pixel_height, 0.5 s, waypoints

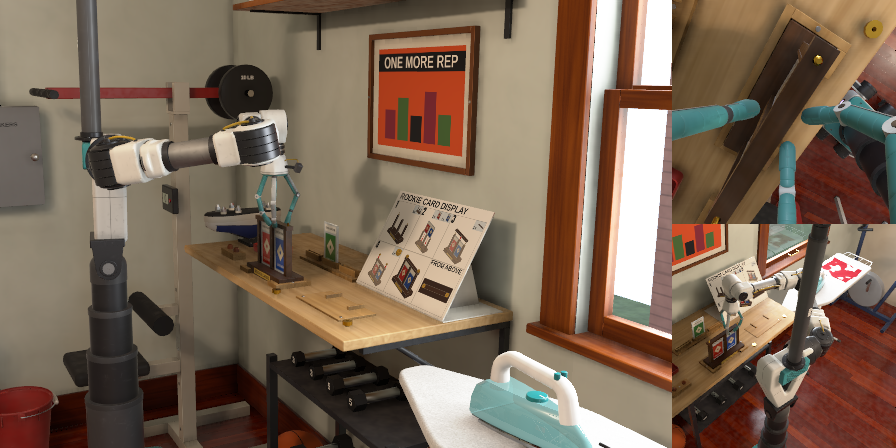R -171 418 2214, 2 100 5, -87 4 -49, 38, tips 0 -31 199, 18 14 197, -18 14 198. Base. Camera 590, 0 19 98, 100 -1 0

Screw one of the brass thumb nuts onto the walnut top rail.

R276216192500502500499t500504500i504498502m497498502
